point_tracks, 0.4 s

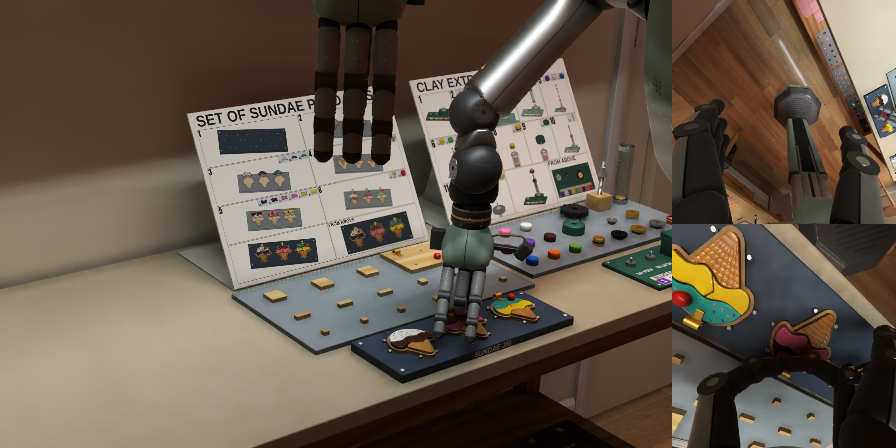R 194 137 1722, -5 94 32, -22 31 -93, 0, tips 0 -9 123, 23 97 134, 0 6 125, -23 97 133. L 16 -91 962, -3 93 36, 4 -36 93, 126, tips 0 76 145, 23 -74 147, 0 -74 147, -23 -74 147. Base. Camera 765, 4 -93 -36
0: (467.9, 239.0, 1.683)
1: (461.8, 309.9, 1.731)
2: (460.2, 314.8, 1.712)
3: (0.000, -0.009, 0.123)
4: (0.023, 0.097, 0.134)
5: (0.000, 0.006, 0.125)
6: (-0.023, 0.097, 0.133)
10: (359.5, -23.8, 0.919)
11: (355.7, 96.1, 1.030)
12: (351.4, 142.2, 0.894)
13: (0.000, 0.076, 0.145)
14: (0.023, -0.074, 0.147)
15: (0.000, -0.074, 0.147)
16: (-0.023, -0.074, 0.147)
base: (0.000, 0.000, 0.000)

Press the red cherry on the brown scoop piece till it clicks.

0: (468.0, 235.8, 1.682)
1: (462.6, 307.2, 1.729)
2: (461.0, 312.0, 1.711)
3: (0.000, -0.010, 0.128)
4: (0.023, 0.098, 0.133)
5: (0.000, 0.006, 0.130)
6: (-0.023, 0.098, 0.132)
10: (356.7, -25.4, 0.922)
11: (353.4, 94.6, 1.033)
12: (348.8, 139.9, 0.897)
base: (0.000, 0.000, 0.001)
